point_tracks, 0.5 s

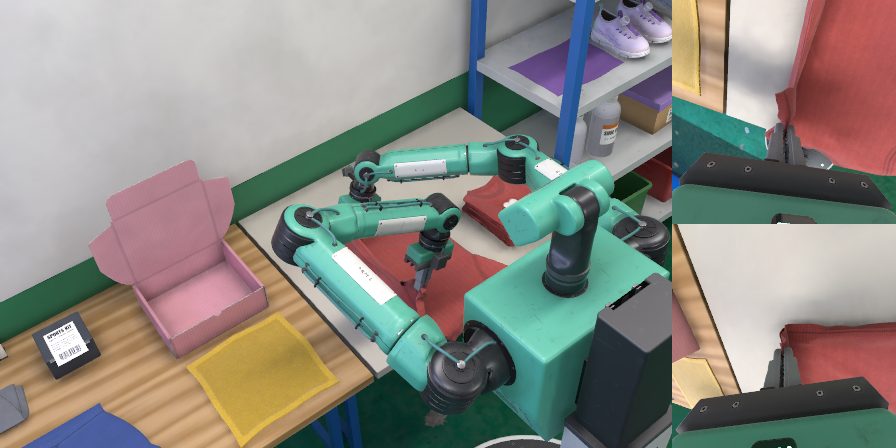R 42 28 2006, -20 83 52, 79 -18 58, 3. L 205 145 1790, -15 82 55, 79 -24 56, 4. Base. Camera 2243, -9 -72 -69
0: (359.9, 195.6, 1.943)
1: (347.1, 234.2, 2.000)
2: (353.7, 232.6, 2.013)
10: (430.8, 243.2, 1.724)
11: (423.6, 281.9, 1.797)
12: (416.3, 284.8, 1.783)
base: (0.000, 0.000, 0.000)

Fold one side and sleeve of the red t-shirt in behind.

0: (373.9, 192.2, 1.970)
1: (355.6, 230.5, 2.013)
2: (361.0, 230.2, 2.027)
10: (454.8, 235.7, 1.765)
11: (441.6, 275.1, 1.832)
12: (435.4, 277.8, 1.813)
